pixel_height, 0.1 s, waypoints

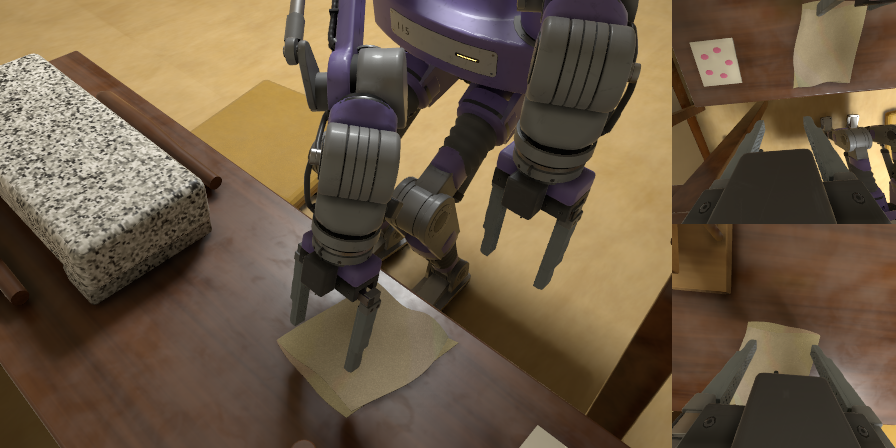R -12 598 407, -14 98 -14, -71 0 70, 80. L 196 496 437, 0 100 0, -71 0 71, 57. Camera 657, 0 71 70, 100 0 0

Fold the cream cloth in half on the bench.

R325238147516500484500 L515259161500500501500
